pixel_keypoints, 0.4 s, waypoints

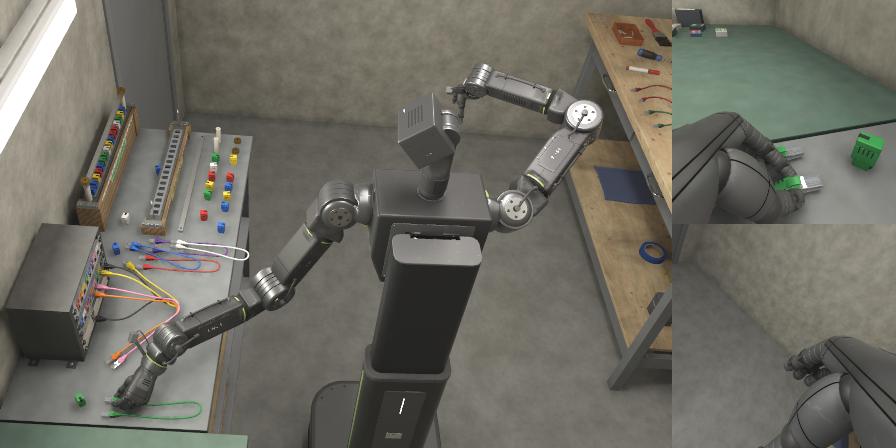R 363 -337 2105, -8 70 71, -2 -71 70, 81, tips 13 -10 103, 18 89 104, 3 90 105, -11 90 102, -24 88 86. L -537 430 1731, -74 48 47, -2 -72 70, 2, tips 12 -28 104, 14 -48 105, 6 -37 60, -8 -33 53, -17 -33 48. Base. Camera 1588, 8 -70 -71

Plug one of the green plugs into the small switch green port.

R629279500623345500618315500 L320708498290732496289740499t504479492i503520490m500500496r500500498l500500497 B500500500
